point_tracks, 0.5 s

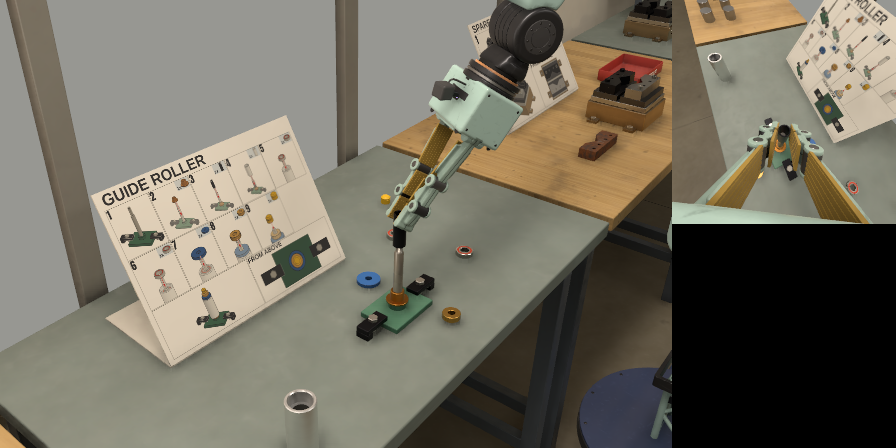R 114 -20 1219, -51 81 29, -31 -49 81, 21. Camera 816, -1 -86 -52
0: (444.5, 149.7, 1.184)
1: (409.0, 216.9, 1.203)
2: (399.4, 205.1, 1.236)

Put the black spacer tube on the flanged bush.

0: (441.9, 188.8, 1.221)
1: (405.1, 250.3, 1.248)
2: (400.5, 244.2, 1.264)
